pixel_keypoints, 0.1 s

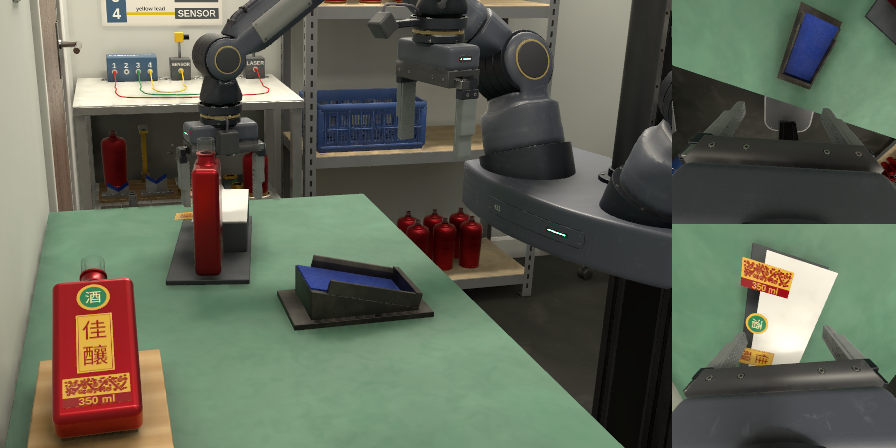R -186 -48 1371, -2 95 33, 91 -12 40, 110. L 122 -108 1060, -2 95 32, -49 -28 82, 110. Base. Camera 1291, 2 -95 -32

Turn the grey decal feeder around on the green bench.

R384359504349473504424460504 L600228500 B500500500
